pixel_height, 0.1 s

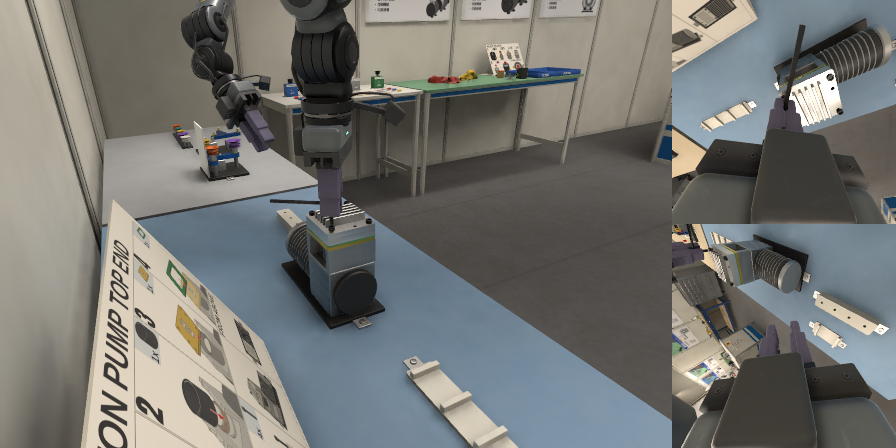R -158 207 880, 53 70 -47, -53 71 47, 20. L -14 233 573, 0 100 0, 19 0 98, 4. Base. Camera 434, -1 42 91, 100 3 0

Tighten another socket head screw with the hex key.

R262140227 L330205201500443500496 B500500500
